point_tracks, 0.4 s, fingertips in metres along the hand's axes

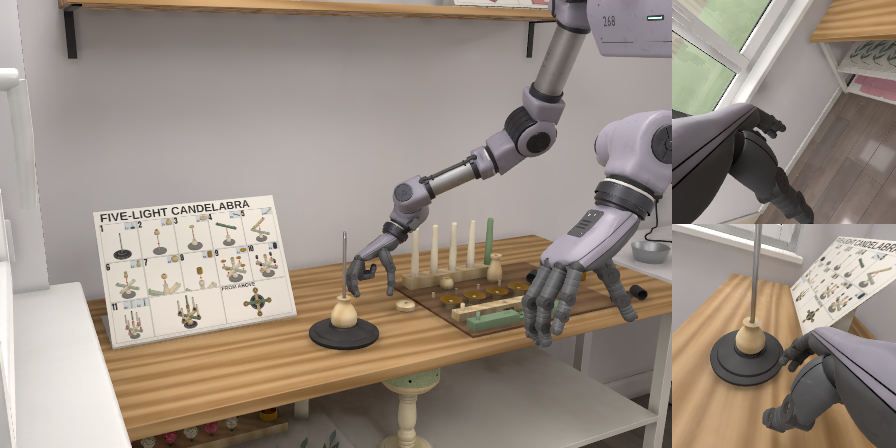R 86 156 1539, 4 99 -10, -100 3 -8, 62, tips 15 8 124, 24 85 125, 5 85 125, -11 40 66, -27 38 59. L 294 116 788, 17 98 12, 98 -18 9, 96, tips 15 12 123, 26 -105 124, 5 -106 125, -16 -106 122, -40 -102 103. Base. Camera 618, 0 -97 -26
0: (369.9, 238.8, 1.551)
1: (389.4, 289.4, 1.542)
2: (354.5, 290.7, 1.536)
3 thumb: (0.015, 0.008, 0.124)
4 index: (0.024, 0.085, 0.125)
5 middle: (0.005, 0.085, 0.125)
6 ring: (-0.011, 0.040, 0.066)
7 little: (-0.027, 0.038, 0.059)
10: (568.2, 222.2, 0.773)
11: (626.8, 311.2, 0.793)
12: (534.7, 330.1, 0.783)
13 thumb: (0.015, 0.012, 0.123)
14 index: (0.026, -0.105, 0.124)
15 middle: (0.005, -0.106, 0.125)
16 ring: (-0.016, -0.106, 0.122)
17 little: (-0.040, -0.102, 0.103)
base: (0.000, 0.000, 0.000)

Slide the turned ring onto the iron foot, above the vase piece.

0: (398.3, 237.8, 1.593)
1: (416.7, 285.8, 1.607)
2: (384.8, 288.7, 1.587)
5 middle: (0.005, 0.086, 0.125)
10: (568.2, 222.2, 0.773)
11: (626.9, 311.2, 0.793)
12: (534.8, 330.1, 0.783)
